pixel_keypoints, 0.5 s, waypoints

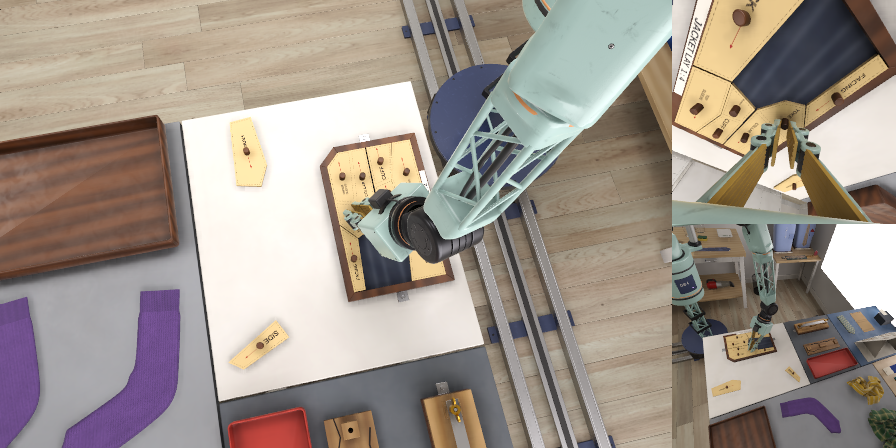R 44 -23 1037, -35 -9 93, -71 67 -20, 12. Base. Camera 1033, 2 -27 -96

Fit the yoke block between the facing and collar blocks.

R544489498526473499512492497 B500500500
